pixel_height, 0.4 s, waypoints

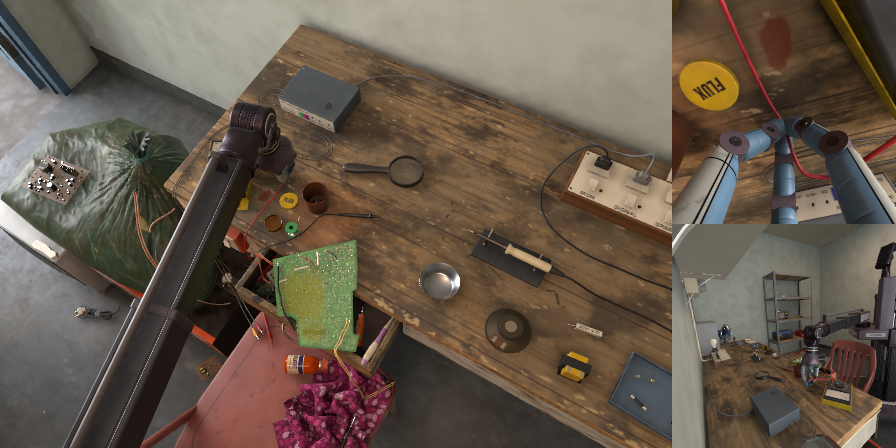R -221 1036 686, 6 98 18, -23 -16 96, 0, tips 0 -6 148, 6 3 149, -6 3 150. Camera 1059, -9 88 46, 100 10 0

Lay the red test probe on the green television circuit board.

R285166026503500499500t500511495i487493492m515491491
